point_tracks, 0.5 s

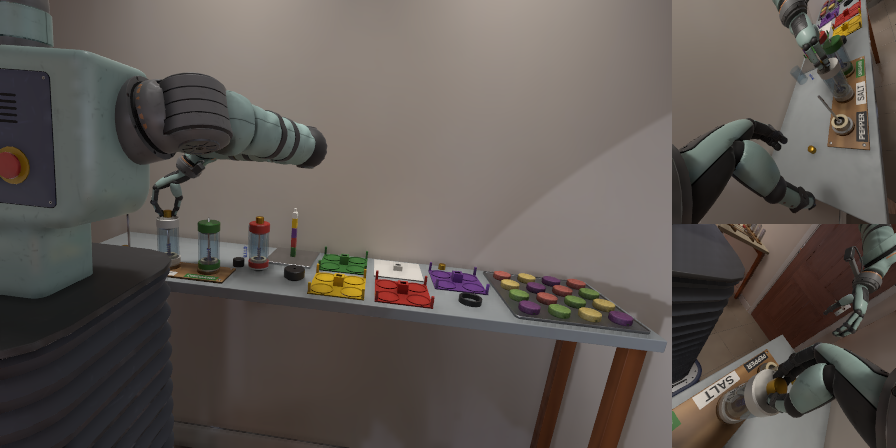R -434 -30 972, -6 97 25, -99 -4 -10, 15, tips 12 26 104, 20 53 105, 6 53 105. L -686 -96 974, -8 97 24, -72 11 -68, 68, tips 13 1 104, 20 -80 106, 5 -80 105. Base. Camera 1244, 8 -97 -24
0: (164.7, 164.5, 0.942)
1: (174.0, 211.5, 0.973)
2: (160.0, 210.9, 0.970)
3: (0.012, 0.026, 0.104)
4: (0.020, 0.053, 0.105)
5: (0.006, 0.053, 0.105)
10: (65.5, 138.7, 0.945)
11: (48.9, 186.8, 0.944)
12: (89.9, 185.2, 1.004)
13: (0.013, 0.001, 0.104)
14: (0.020, -0.080, 0.106)
15: (0.005, -0.080, 0.105)
base: (0.000, 0.000, 0.000)

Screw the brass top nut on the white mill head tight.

0: (164.7, 164.6, 0.942)
1: (167.4, 212.2, 0.963)
2: (165.8, 210.6, 0.979)
3: (0.014, 0.037, 0.101)
4: (0.019, 0.049, 0.103)
5: (0.005, 0.046, 0.103)
10: (65.3, 138.7, 0.945)
11: (48.6, 186.9, 0.944)
12: (89.7, 185.3, 1.004)
